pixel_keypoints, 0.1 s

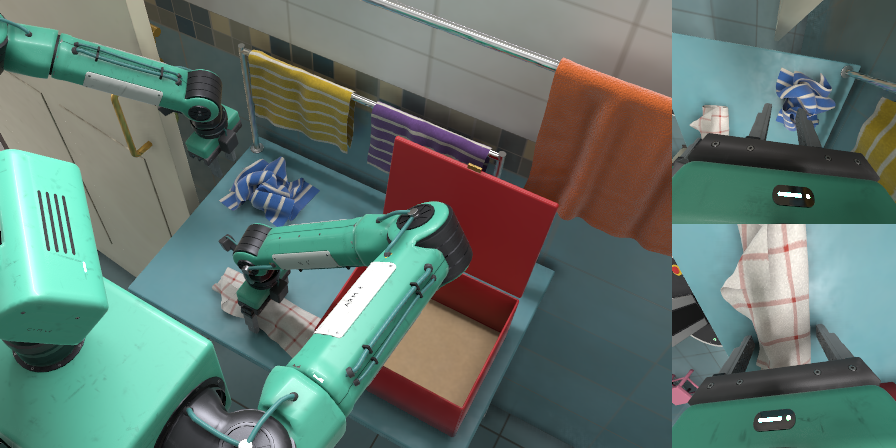R -134 165 1488, 1 58 82, 52 -70 49, 92. L -227 -123 1519, 6 51 86, 53 -75 40, 36. Base. Camera 1328, -1 -57 -82

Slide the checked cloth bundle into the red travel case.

R426576500417653501446593499 L376353500396393500379423500 B500500500
